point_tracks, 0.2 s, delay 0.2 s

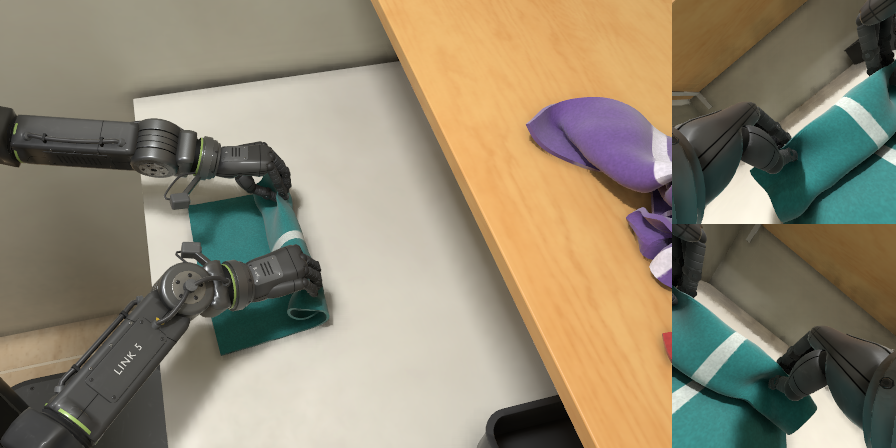R -43 72 920, 44 27 86, 80 -54 -24, 6, tips 13 23 104, 19 42 105, 3 42 108, -11 42 104, -23 40 92. L -87 -49 1006, 52 52 68, -85 41 34, 2, tips 14 -28 104, 18 -42 105, 2 -42 107, -11 -40 103, -23 -40 92. Base. Camera 851, 4 -59 -81
0: (261.3, 254.0, 0.817)
1: (298.5, 277.5, 0.923)
2: (312.9, 268.0, 0.917)
3: (0.013, 0.023, 0.104)
4: (0.019, 0.042, 0.105)
5: (0.003, 0.042, 0.108)
6: (-0.011, 0.042, 0.104)
7: (-0.023, 0.040, 0.092)
10: (232.6, 146.4, 0.925)
11: (274.7, 194.8, 1.010)
12: (285.9, 189.0, 1.003)
13: (0.014, -0.028, 0.104)
14: (0.018, -0.042, 0.105)
15: (0.002, -0.042, 0.107)
16: (-0.011, -0.040, 0.103)
17: (-0.023, -0.040, 0.092)
base: (0.000, 0.000, 0.000)

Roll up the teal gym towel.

0: (219.4, 272.0, 0.823)
1: (279.0, 281.5, 0.920)
2: (287.7, 273.8, 0.911)
3: (0.019, 0.065, 0.080)
4: (0.014, 0.016, 0.091)
5: (0.005, 0.026, 0.098)
6: (-0.010, 0.039, 0.102)
7: (-0.024, 0.041, 0.092)
10: (195.8, 161.9, 0.933)
11: (255.8, 199.7, 1.006)
12: (263.8, 192.8, 0.997)
13: (0.019, -0.068, 0.079)
14: (0.014, -0.017, 0.090)
15: (0.005, -0.026, 0.097)
16: (-0.010, -0.038, 0.102)
